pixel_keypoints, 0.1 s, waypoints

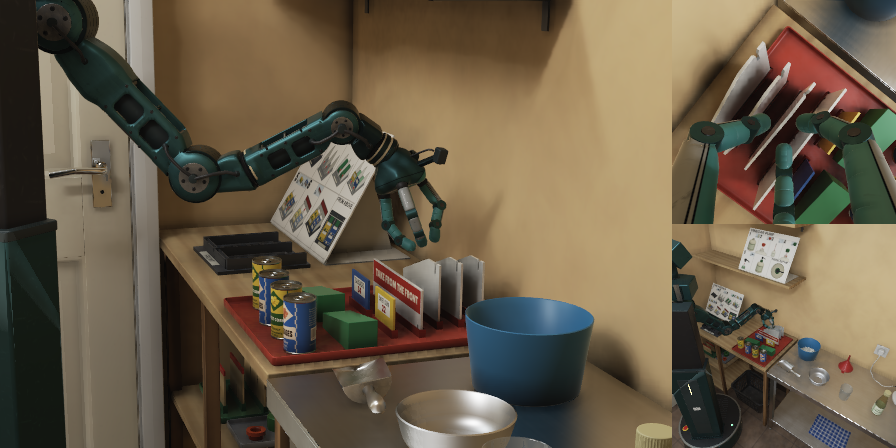R 146 25 1926, 33 94 -6, -86 27 -43, 31, tips 0 -24 152, 20 12 152, -20 12 152. Base. Camera 587, 1 -98 -22

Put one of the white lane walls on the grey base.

R559450502593541501571553504t500500500i500501500m500501500 B501500501
